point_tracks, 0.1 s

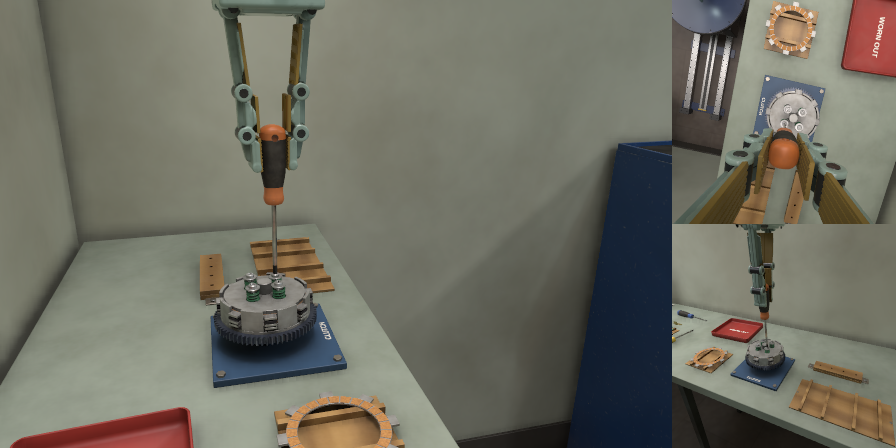R -80 -93 669, 0 95 32, -95 10 -30, 31. Base. Camera 395, 0 -95 -32
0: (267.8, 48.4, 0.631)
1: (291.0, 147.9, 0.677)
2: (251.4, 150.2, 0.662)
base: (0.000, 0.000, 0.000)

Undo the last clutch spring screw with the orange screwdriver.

0: (268.0, 50.2, 0.633)
1: (286.1, 148.3, 0.684)
2: (258.3, 152.4, 0.660)
